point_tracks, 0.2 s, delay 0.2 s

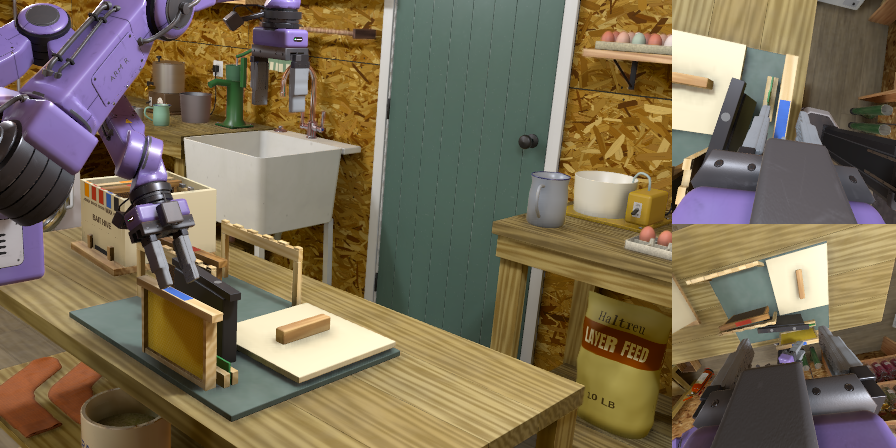R -100 -212 1368, -5 96 26, 67 23 -71, 94. L -254 85 1273, 34 93 -14, -71 15 -69, 39. Base. Camera 1464, 5 -96 -26
0: (279.3, 28.9, 1.336)
1: (257.1, 96.5, 1.408)
2: (297.7, 104.5, 1.328)
10: (154.2, 206.6, 1.290)
11: (161.0, 279.7, 1.253)
12: (192.3, 272.4, 1.293)
base: (0.000, 0.000, 0.000)

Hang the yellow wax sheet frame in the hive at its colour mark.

0: (279.3, 29.0, 1.336)
1: (257.1, 96.5, 1.408)
2: (297.7, 104.6, 1.328)
10: (154.3, 212.7, 1.293)
11: (161.1, 285.7, 1.255)
12: (192.4, 278.2, 1.296)
